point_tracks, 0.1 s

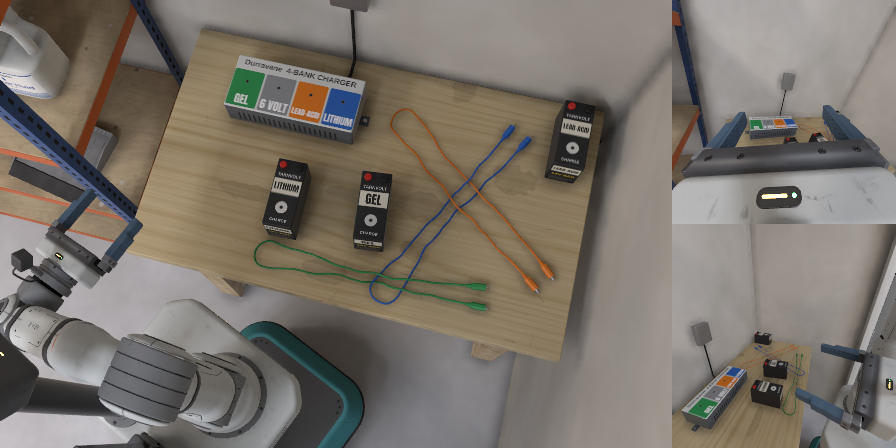R -373 -20 1188, 57 -78 26, 78 42 -46, 110. Base. Camera 1538, -6 -28 -96
0: (61.2, 268.3, 1.157)
1: (85.4, 195.0, 1.218)
2: (135.5, 227.0, 1.158)
base: (0.000, 0.000, 0.000)

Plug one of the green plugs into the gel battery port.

0: (68.3, 271.8, 1.182)
1: (91.6, 199.8, 1.244)
2: (140.9, 231.4, 1.184)
base: (0.000, 0.000, -0.001)
